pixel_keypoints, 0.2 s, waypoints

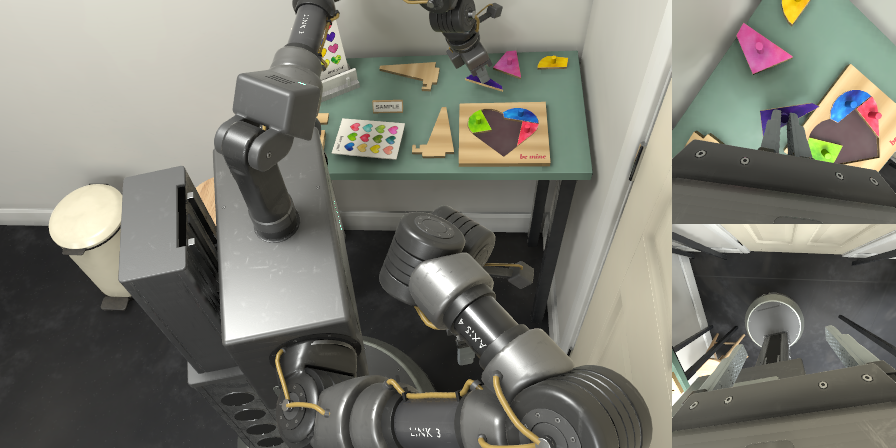R 173 139 967, 15 55 82, 14 81 -57, 110. L 330 -337 1501, 46 40 79, 30 77 -57, 11. Base. Camera 1152, -15 -55 -82

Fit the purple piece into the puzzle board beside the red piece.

R617581500 L637243485655304481655294477
